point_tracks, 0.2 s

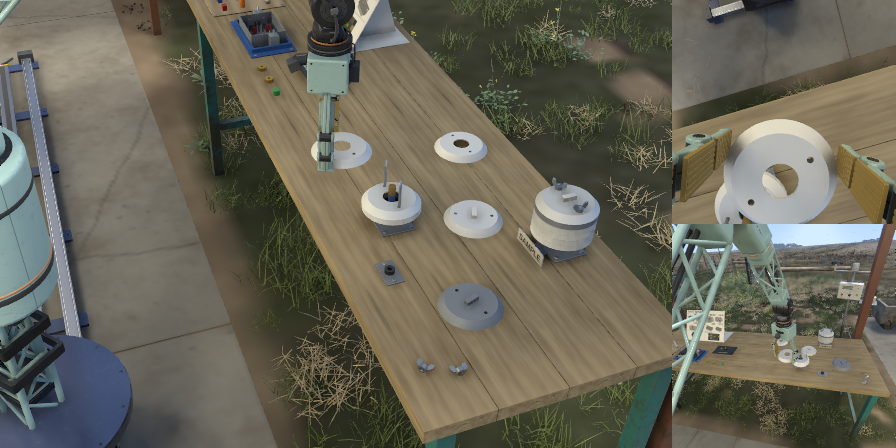R -16 -167 1836, -2 77 64, 7 -63 77, 125. Base. Camera 1201, 1 -77 -63
0: (328.2, 97.6, 1.760)
1: (324.7, 165.1, 1.780)
2: (330.2, 127.4, 1.892)
base: (0.000, 0.000, 0.000)

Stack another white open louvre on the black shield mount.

0: (348.0, 93.1, 1.737)
1: (340.1, 159.8, 1.762)
2: (353.6, 125.1, 1.864)
